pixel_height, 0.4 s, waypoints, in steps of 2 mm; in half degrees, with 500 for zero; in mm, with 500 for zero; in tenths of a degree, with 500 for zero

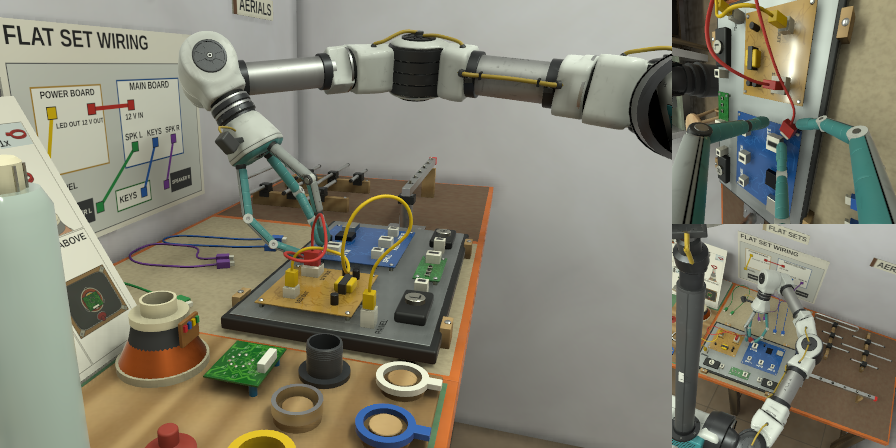R -34 248 736, 51 84 -19, -60 51 62, 39, tips 0 -29 199, 21 14 200, -22 9 204. Base. Camera 1042, 0 29 96, 100 -1 0

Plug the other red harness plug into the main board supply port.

R311230406533550510502i502500499m500503497
